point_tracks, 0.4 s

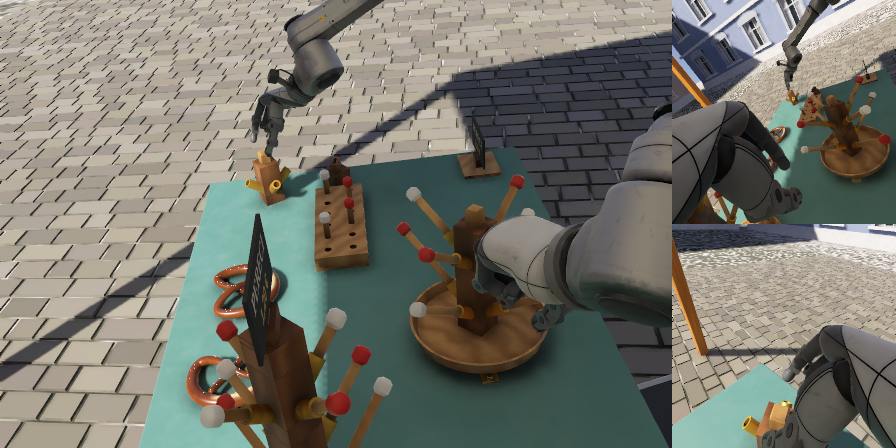R -160 -174 1465, -33 89 31, -44 -44 78, 40, tips 12 12 134, 16 89 136, 7 47 80, -11 44 71. L 185 77 665, 12 63 77, 53 61 -59, 12, tips 15 -31 134, 16 -71 136, 7 -47 80, -11 -44 71. Base. Camera 772, -13 -83 -54
0: (277.2, 88.2, 1.427)
1: (265.0, 146.6, 1.441)
2: (255.0, 136.8, 1.488)
3: (0.012, 0.012, 0.134)
4: (0.016, 0.089, 0.136)
5: (0.007, 0.047, 0.080)
6: (-0.011, 0.044, 0.071)
10: (538.1, 224.8, 0.574)
11: (537.0, 313.9, 0.656)
12: (514.4, 291.6, 0.675)
13: (0.015, -0.031, 0.134)
14: (0.016, -0.071, 0.136)
15: (0.007, -0.047, 0.080)
16: (-0.011, -0.044, 0.071)
base: (0.000, 0.000, 0.000)

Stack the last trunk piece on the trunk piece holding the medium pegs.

0: (281.3, 105.5, 1.448)
1: (269.2, 162.9, 1.463)
2: (259.3, 152.8, 1.510)
3: (0.013, 0.012, 0.134)
6: (-0.011, 0.044, 0.070)
10: (538.1, 225.0, 0.574)
11: (537.0, 314.1, 0.656)
12: (514.2, 291.6, 0.675)
14: (0.016, -0.070, 0.136)
